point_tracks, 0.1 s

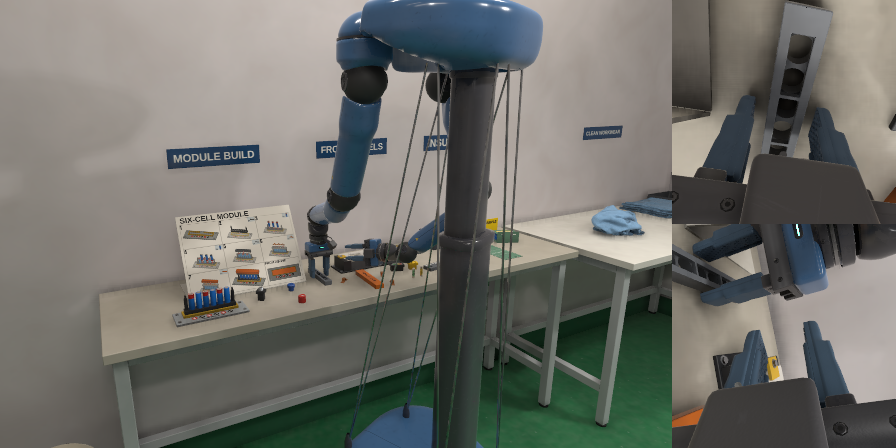R 50 105 1762, -88 2 47, -6 -100 -6, 32. L -63 185 1783, 1 97 25, 90 -12 42, 46. Base. Camera 645, -1 -97 -25
0: (378.2, 251.3, 1.705)
1: (348.9, 258.1, 1.764)
2: (348.1, 244.2, 1.761)
10: (317.5, 241.6, 1.753)
11: (326.2, 270.7, 1.797)
12: (310.2, 273.6, 1.769)
base: (0.000, 0.000, 0.000)

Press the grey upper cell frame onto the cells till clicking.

0: (378.2, 251.3, 1.705)
1: (348.8, 258.0, 1.763)
2: (348.1, 244.1, 1.760)
10: (317.7, 242.8, 1.754)
11: (323.2, 272.4, 1.793)
12: (313.6, 274.2, 1.776)
